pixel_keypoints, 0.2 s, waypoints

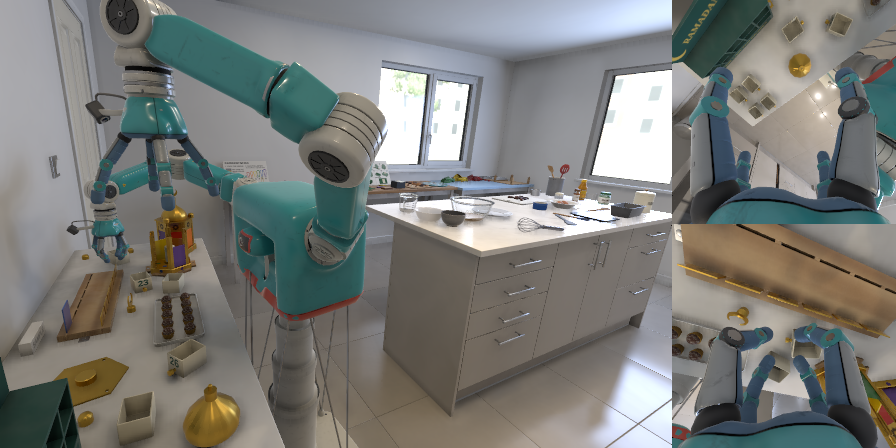R -719 104 1075, -3 96 28, -2 -28 96, 37, tips 0 -25 123, 24 0 123, 0 25 123, -24 0 123. L -250 -45 476, -4 96 26, -55 -24 80, 126, tips 0 73 123, 73 0 123, 0 -73 123, -73 0 123. Base. Camera 577, 4 -96 -27

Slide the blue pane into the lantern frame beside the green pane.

R258504453257566449272553460t500500500i500500500m500500500r499500499 L316319500 B500500500
